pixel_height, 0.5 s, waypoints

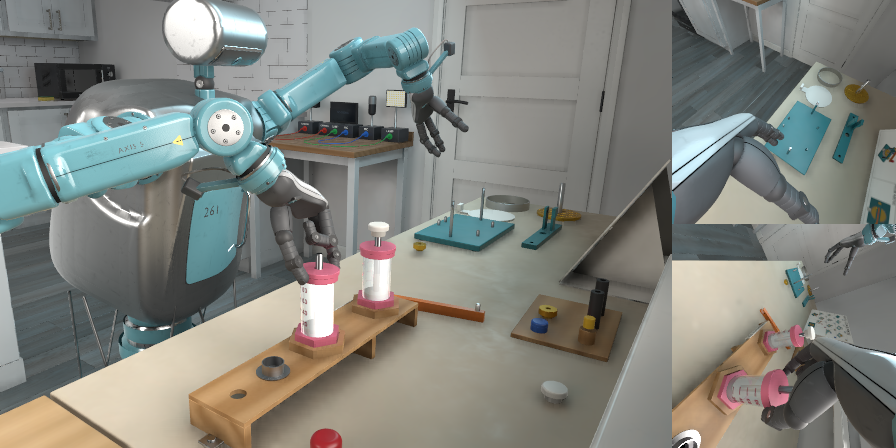R -19 250 678, 32 90 -30, 63 3 77, 33, tips 14 13 124, 15 77 125, 7 45 62. L 256 140 1214, 66 71 -24, 25 -51 -82, 96, tips 15 12 123, 21 -106 124, 4 -106 125. Base. Camera 400, 0 27 96, 100 -2 0

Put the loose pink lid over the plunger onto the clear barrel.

R318254168500500500496t501507499i500495500m500499511 L450138260 B500501500
